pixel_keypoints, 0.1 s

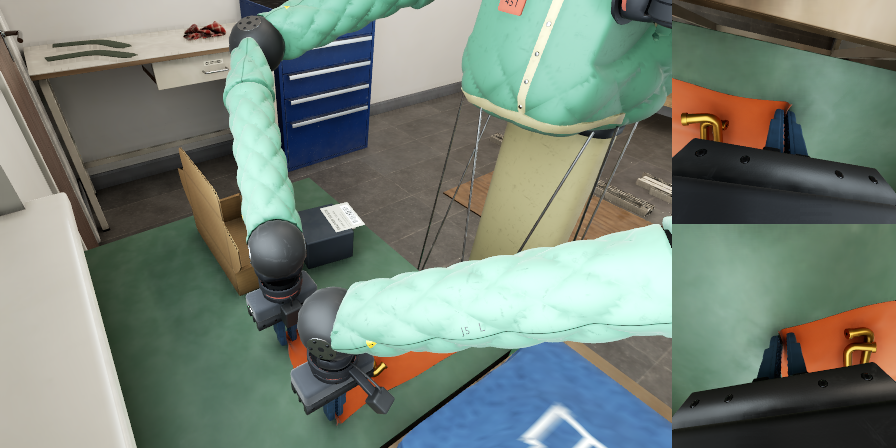R -90 202 736, 0 79 61, 85 -32 42, 10. L -4 287 628, 0 79 61, -85 32 -42, 4. Base. Camera 1374, 1 -79 -61

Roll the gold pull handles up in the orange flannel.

R445598503445669504454662499 L496709504491780505502770502 B500500500
